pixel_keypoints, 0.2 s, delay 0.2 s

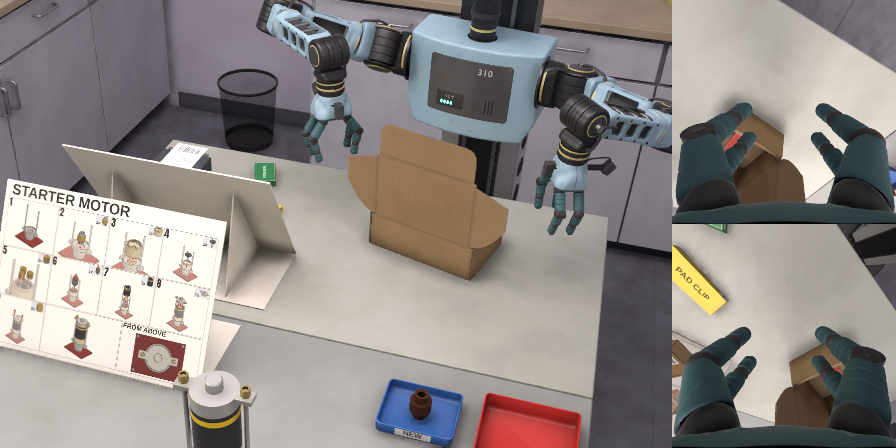R -6 -164 1966, 4 85 53, 92 -24 32, 67, tips 19 -42 132, 19 41 132, -19 41 132, -19 -41 131. L 426 -17 1765, -10 79 60, 14 61 -78, 65, tips 19 41 131, 19 -41 131, -19 -41 131, -19 40 131. Base. Camera 1124, 3 -83 -56

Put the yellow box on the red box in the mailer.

R455322501438408495474385509t500493500i500509499m500509499r500491499 L731409500722504501709467499i500500500m500500500r500501500 B500500500
